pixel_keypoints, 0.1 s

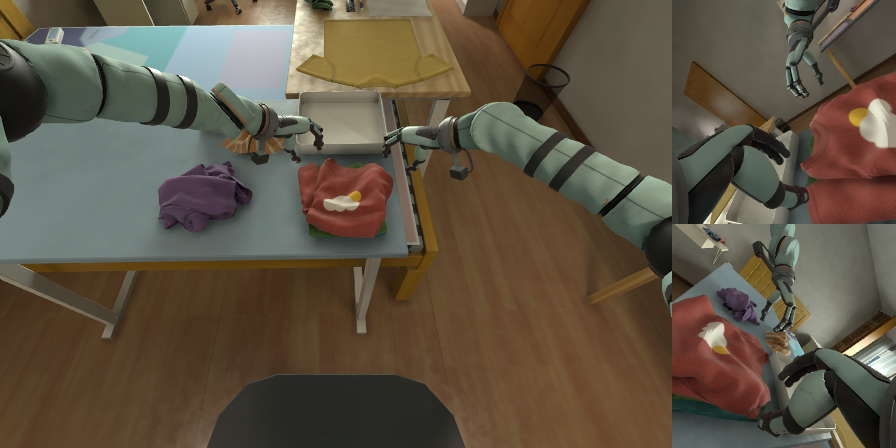R 135 -138 649, -24 40 88, -80 -60 5, 46, tips 12 10 105, 18 68 105, 4 69 106. L -62 -159 660, 20 43 88, -81 58 -10, 41, tips 12 -12 105, 17 -66 106, 3 -66 105. Base. Head 0 50. Camera 1370, 0 -55 -83

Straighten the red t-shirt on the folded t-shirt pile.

R584350533570419528544391527t500500500i500500501m500500500 L462330532469400528488381527t500501500m500499499 B500500500 E500499
